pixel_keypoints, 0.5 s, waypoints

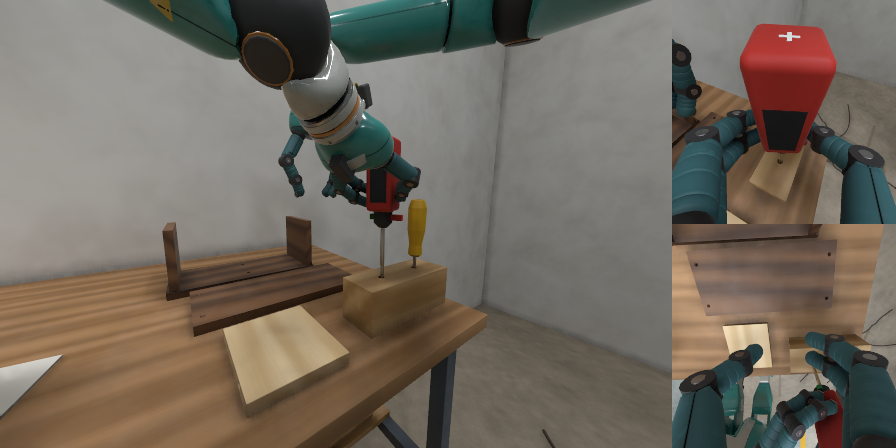R -38 -65 405, 0 99 14, 83 -7 55, 44, tips 0 -31 146, 12 30 146, -12 30 147. L 71 -46 343, 47 39 79, 84 7 -54, 35, tips 0 26 145, 12 -27 147, -12 -27 146. Base. Camera 208, 0 -99 -14

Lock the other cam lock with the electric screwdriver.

R478341500461445496494446503t500499500i500500500m500500500 L513348488559434503534436481t500464482i500530488m500529489 B500500500
